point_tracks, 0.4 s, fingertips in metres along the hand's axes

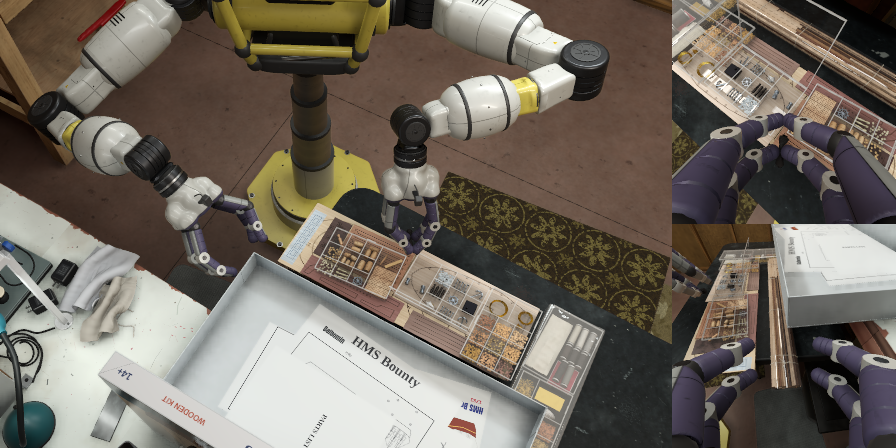R -248 74 1804, 63 70 34, -58 71 -40, 96, tips 29 -61 234, 29 61 234, -29 61 234, -29 -61 234. L 201 44 1878, 6 85 52, -99 9 -5, 0, tips 29 9 236, 29 -11 237, -29 -20 234, -29 7 233. Camera 1766, 0 -49 -87
0: (207.8, 219.2, 1.763)
1: (253.6, 235.6, 1.827)
2: (225.3, 268.0, 1.780)
3 thumb: (0.029, -0.061, 0.234)
4 index: (0.029, 0.061, 0.234)
5 middle: (-0.029, 0.061, 0.234)
6 ring: (-0.029, -0.061, 0.234)
10: (409.3, 200.8, 1.816)
11: (405.6, 239.6, 1.877)
12: (412.9, 238.9, 1.878)
13 thumb: (0.029, 0.009, 0.236)
14 index: (0.029, -0.011, 0.237)
15 middle: (-0.029, -0.020, 0.234)
16 ring: (-0.029, 0.007, 0.233)

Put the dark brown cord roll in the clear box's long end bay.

0: (207.8, 219.2, 1.763)
1: (253.7, 235.5, 1.827)
2: (225.3, 268.1, 1.780)
10: (427.1, 224.1, 1.784)
11: (417.9, 263.2, 1.843)
12: (425.4, 264.0, 1.841)
13 thumb: (0.029, -0.005, 0.230)
14 index: (0.029, 0.008, 0.228)
15 middle: (-0.029, -0.007, 0.229)
16 ring: (-0.029, -0.004, 0.228)
